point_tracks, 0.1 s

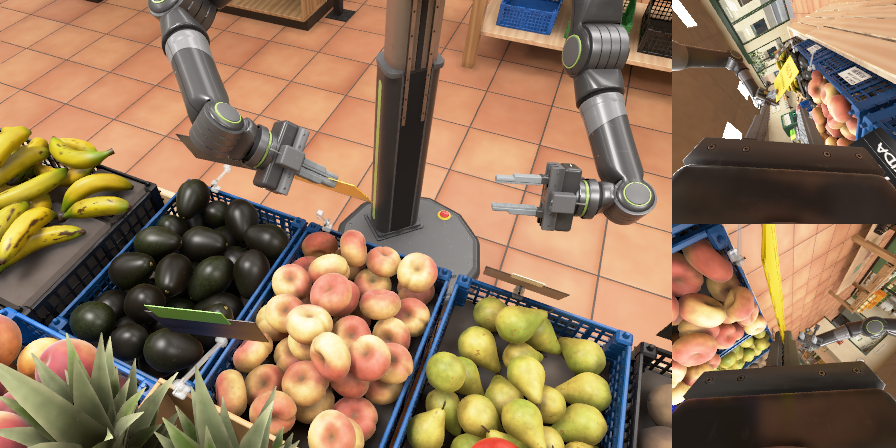R -12 -77 845, 80 31 51, 33 -94 6, 1. L 291 -55 865, -98 -8 16, -2 94 34, 40. Camera 880, -2 -66 -75
0: (267.3, 151.3, 0.784)
1: (325.8, 184.0, 0.845)
2: (329.8, 172.7, 0.846)
10: (571.9, 197.0, 0.846)
11: (497.5, 208.1, 0.875)
12: (502.1, 175.5, 0.855)

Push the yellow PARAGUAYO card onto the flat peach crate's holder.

0: (258.1, 153.1, 0.805)
1: (312.7, 189.6, 0.867)
2: (316.9, 179.4, 0.870)
10: (571.9, 197.0, 0.846)
11: (497.5, 208.2, 0.875)
12: (502.1, 175.6, 0.855)
